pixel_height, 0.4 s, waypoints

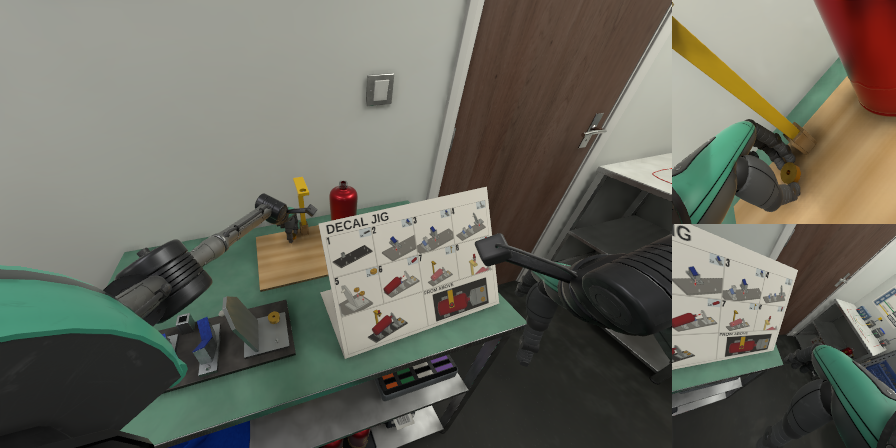R 265 347 226, 0 100 0, 50 0 87, 96, tips 15 -12 123, 21 106 124, 4 106 125, -13 107 122, -28 104 102. L -161 557 699, -1 100 8, -2 8 -100, 22, tips 15 -21 125, 24 -59 126, 6 -59 126, -10 -40 66, -21 -39 59. Base. Head 30 34. Camera 584, -1 60 80, 100 2 0

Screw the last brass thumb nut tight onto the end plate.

R523319236500500500500t500500500 L290231036500500500483t501485496i499505498m500504498r500500497l500500498 B500500500
